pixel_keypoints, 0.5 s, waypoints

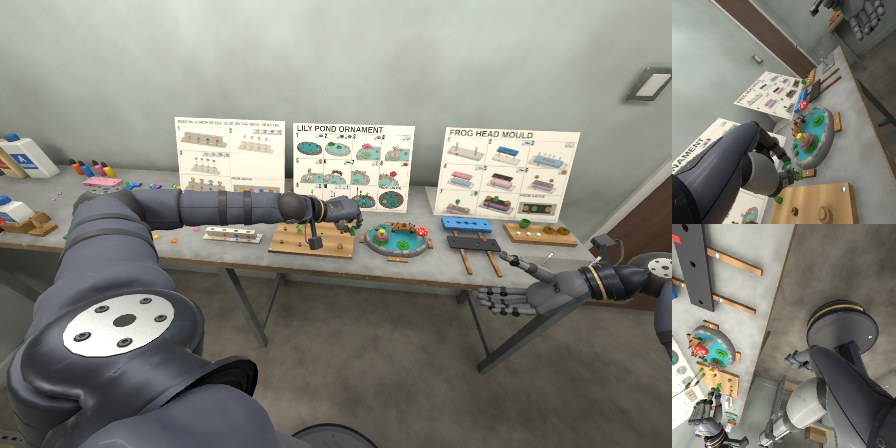R 341 113 500, -92 -23 32, 0 81 59, 96, tips 15 -12 123, 21 106 124, 4 106 125, -13 107 122, -28 104 102. L 53 10 682, 32 44 84, -87 48 8, 2, tips 16 -34 125, 16 -57 126, 6 -44 69, -10 -41 61, -22 -40 55. Base. Head 35 42. Camera 548, 0 -74 -67

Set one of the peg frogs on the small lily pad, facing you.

R724603500t500500500 L545484459541510479543505486t501494499i500506498m500500500r500500500l500500500 B500500500
